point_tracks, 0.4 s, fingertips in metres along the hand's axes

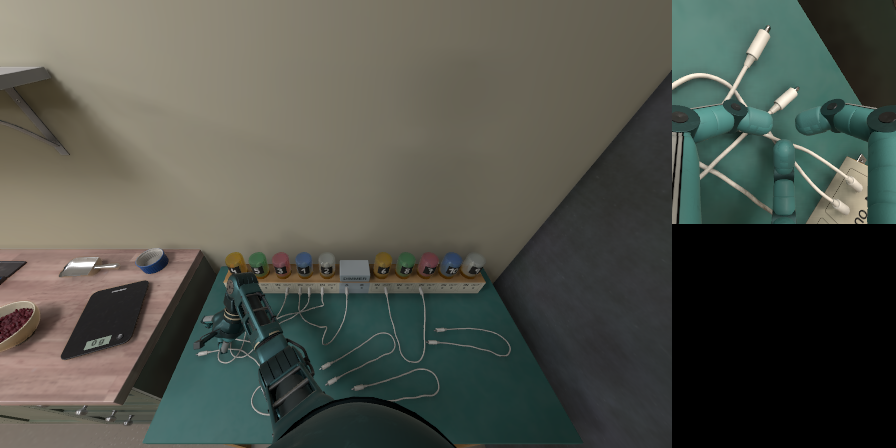R -373 346 738, -58 52 63, -23 -85 48, 21, tips 0 -19 136, 17 10 136, -16 9 137. Base. Head 17 43. Camera 801, 0 -73 -68
0: (229.9, 321.3, 0.662)
1: (219.1, 337.5, 0.728)
2: (219.3, 323.7, 0.748)
3 thumb: (0.000, -0.019, 0.136)
4 index: (0.017, 0.010, 0.136)
5 middle: (-0.016, 0.009, 0.137)
base: (0.000, 0.000, 0.000)
head: (0.300, 0.748)

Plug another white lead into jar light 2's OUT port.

0: (229.6, 321.6, 0.666)
1: (219.1, 336.4, 0.734)
2: (219.4, 324.1, 0.752)
3 thumb: (0.000, -0.017, 0.136)
4 index: (0.014, 0.008, 0.136)
5 middle: (-0.014, 0.008, 0.136)
head: (0.298, 0.748)
